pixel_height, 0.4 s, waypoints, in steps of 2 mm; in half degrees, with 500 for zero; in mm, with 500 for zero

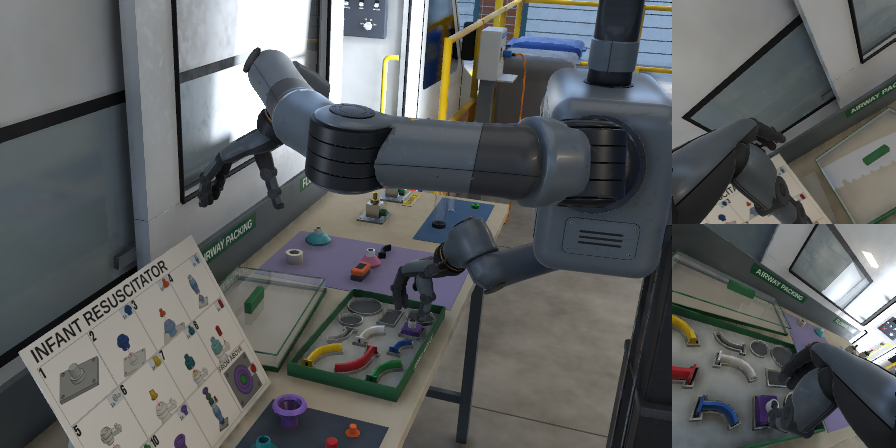R 172 710 1360, -7 100 5, -60 -8 80, 39, tips 17 19 124, 26 75 125, 6 74 125, -13 41 63. L -142 443 1234, 0 100 0, 97 0 -23, 96, tips 17 13 122, 29 -106 123, 6 -107 125, -18 -107 121. Camera 1624, 1 37 93, 100 -3 0

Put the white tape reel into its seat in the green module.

R362275462500493498501t500500500i500501500m500500500r500500503 L243197591
